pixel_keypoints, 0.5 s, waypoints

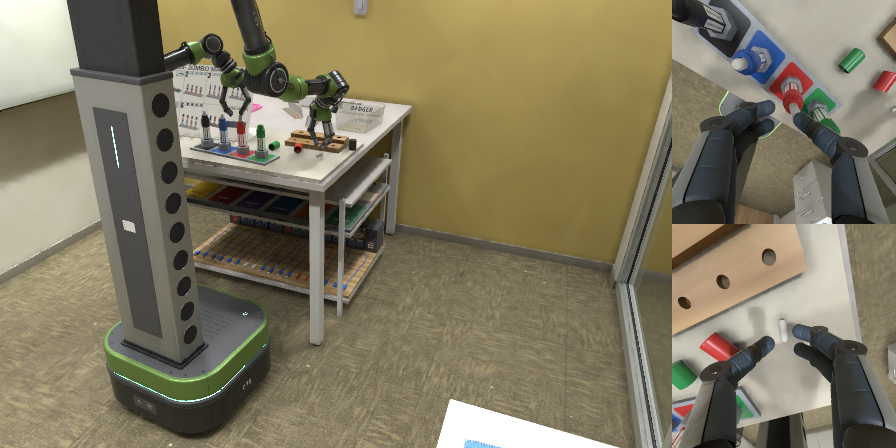R -58 -302 1975, -2 89 45, 76 30 -57, 20, tips 0 -19 146, 12 18 147, -12 18 147. L -361 -406 1911, -2 89 45, 99 -4 12, 20, tips 0 19 145, 12 -18 147, -12 -18 147. Base. Camera 1437, 2 -89 -45

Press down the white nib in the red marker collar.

R484330500479375501488379498t500500500i500500500m500500500 L400275496410325496396326495t500500500i500500500m500500500 B500500500
